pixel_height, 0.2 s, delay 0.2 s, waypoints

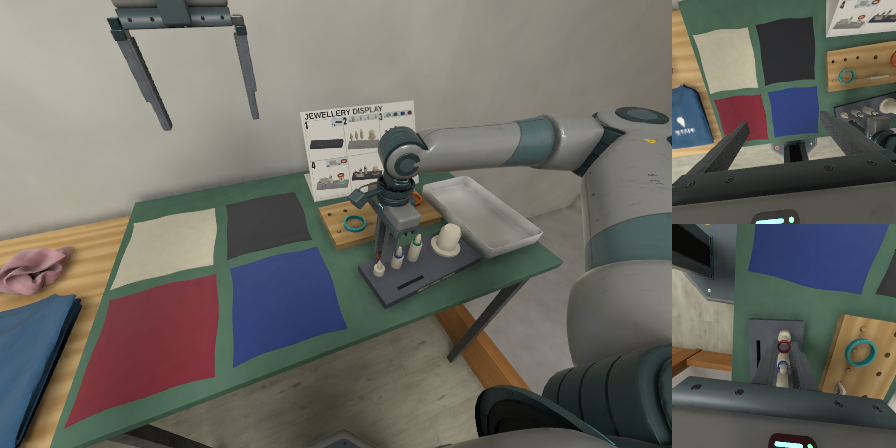R 112 463 393, 1 100 0, -35 0 94, 22. L -209 157 433, 0 100 0, 94 0 35, 128. Base. Head -20 43. Camera 567, 0 68 73, 100 0 0

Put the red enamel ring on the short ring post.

R381254095500500500498 L211114410500500500500 B500500500
